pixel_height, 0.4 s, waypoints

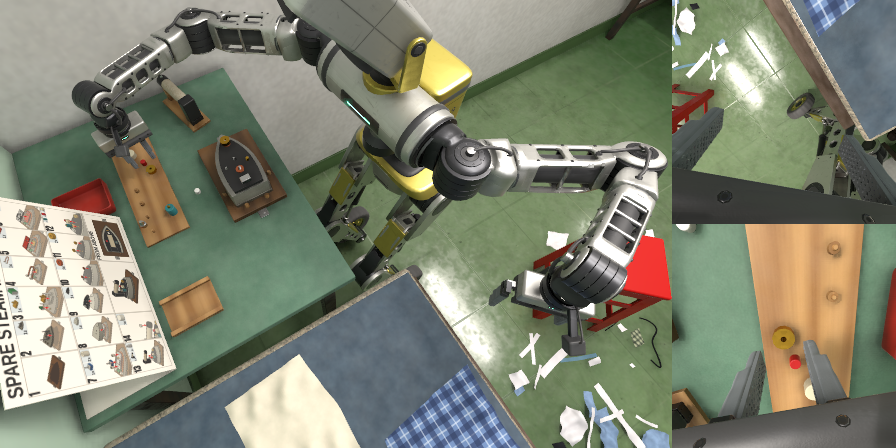R -508 797 569, 0 100 0, -78 0 -62, 37. L 347 716 162, 0 100 0, -95 0 30, 110. Base. Camera 863, -1 90 43, 100 1 0

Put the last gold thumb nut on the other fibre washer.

R149166025500500500500 L525308147 B500500500
